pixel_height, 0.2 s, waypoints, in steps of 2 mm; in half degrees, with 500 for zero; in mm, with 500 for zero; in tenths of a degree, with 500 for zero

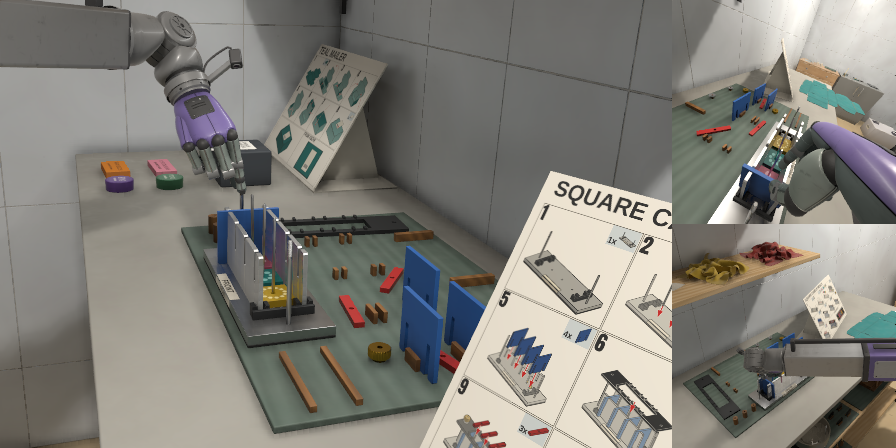R -129 284 1023, 31 95 10, 34 -1 -94, 3, tips 15 32 122, 16 64 122, 6 36 86, -9 31 78, -18 32 70. Base. Camera 1229, 1 32 95, 100 -4 0

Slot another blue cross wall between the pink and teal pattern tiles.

R237176476500500500499t500500500i500500500m500500500r500500500l501501500 B500500500
